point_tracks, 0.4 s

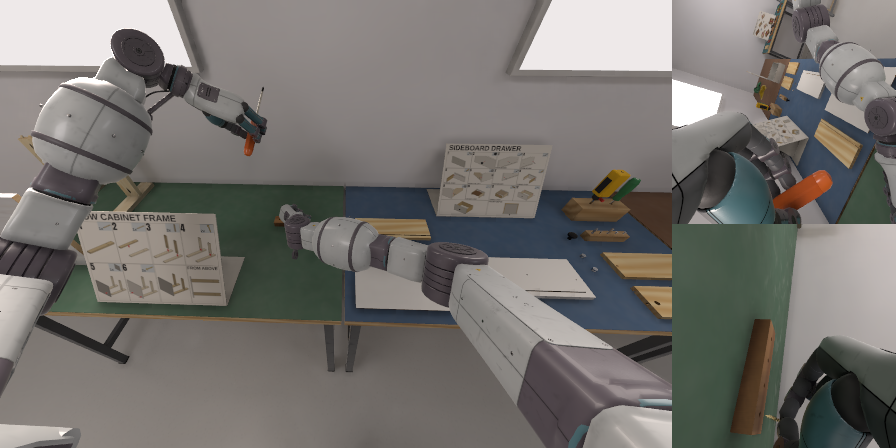R -134 -42 990, 39 -15 91, -84 -46 29, 0, tips 24 48 132, 28 66 135, 9 55 83. L -238 -249 662, 21 19 96, -96 -14 24, 20, tips 23 -40 152, 33 -80 154, 9 -80 153. Base. Head 2 46. Camera 1536, 0 -70 -72
0: (285.6, 216.6, 0.881)
1: (304.4, 213.9, 0.987)
2: (300.5, 211.7, 0.993)
3: (0.024, 0.048, 0.132)
4: (0.028, 0.066, 0.135)
5: (0.009, 0.055, 0.083)
10: (219.0, 103.7, 0.547)
11: (242.3, 132.2, 0.667)
12: (254.9, 132.9, 0.657)
13: (0.023, -0.040, 0.152)
14: (0.033, -0.080, 0.154)
15: (0.009, -0.080, 0.153)
base: (0.000, 0.000, 0.000)
head: (0.036, 0.802)

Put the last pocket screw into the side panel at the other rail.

0: (284.6, 211.7, 0.864)
1: (303.8, 209.6, 0.970)
2: (299.9, 207.4, 0.976)
3: (0.024, 0.049, 0.132)
4: (0.028, 0.065, 0.134)
5: (0.009, 0.055, 0.085)
10: (219.0, 103.6, 0.547)
11: (244.6, 132.3, 0.665)
12: (252.5, 132.8, 0.659)
13: (0.024, -0.057, 0.147)
14: (0.032, -0.073, 0.152)
15: (0.009, -0.073, 0.151)
